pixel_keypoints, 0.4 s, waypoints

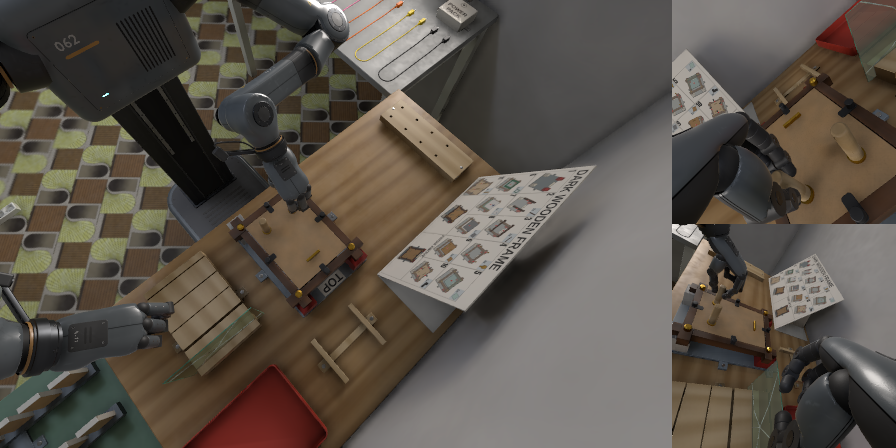R -305 164 522, -3 34 94, 97 -21 10, 9, tips 17 28 108, 25 64 109, 6 44 75, -13 40 66. L -107 -52 747, -3 33 94, -64 -73 23, 11, tips 17 -32 123, 25 -59 125, 6 -59 124, -13 -40 66. Base. Camera 805, 4 -34 -94

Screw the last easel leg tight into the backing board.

R265641500305650500320645499t500500500i500500500m500500500r500500500 L447429502455459501453470502t503472489i499514495m500512495r500500495 B500500500
